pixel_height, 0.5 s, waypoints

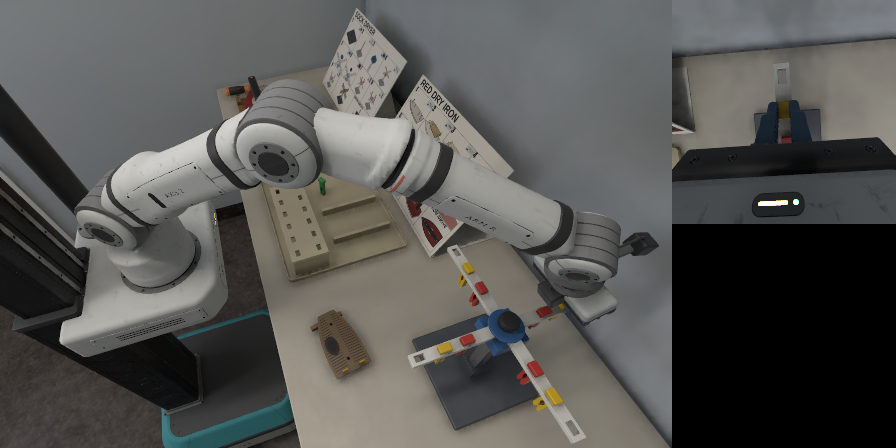R 368 570 275, 39 91 13, 33 -1 -94, 13. Base. Camera 811, -3 78 62, 100 4 0

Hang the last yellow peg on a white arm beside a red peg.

R566300242500500500515 B500500500
